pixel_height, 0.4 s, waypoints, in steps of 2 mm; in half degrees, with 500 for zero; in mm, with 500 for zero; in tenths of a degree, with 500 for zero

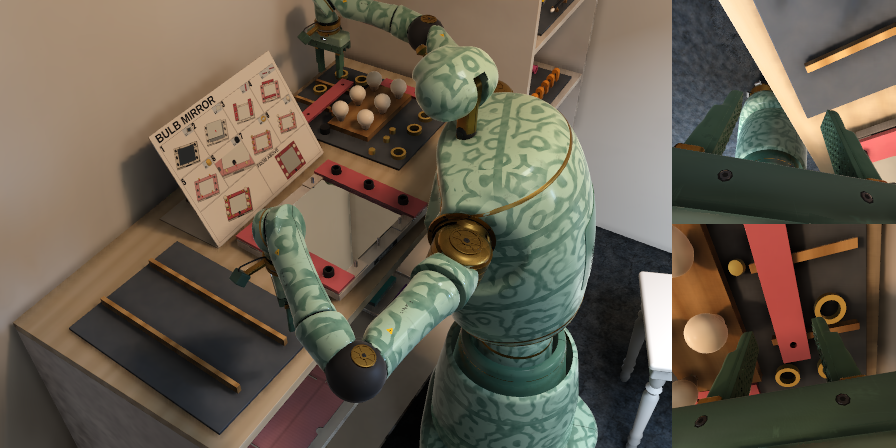R -74 1141 1860, 0 100 -2, -83 1 56, 50. L -145 1100 957, -1 100 1, -26 -1 97, 72. Base. Camera 2029, -4 68 73, 100 5 0

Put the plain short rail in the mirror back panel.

R332090407501500501500 L288308465 B500500500
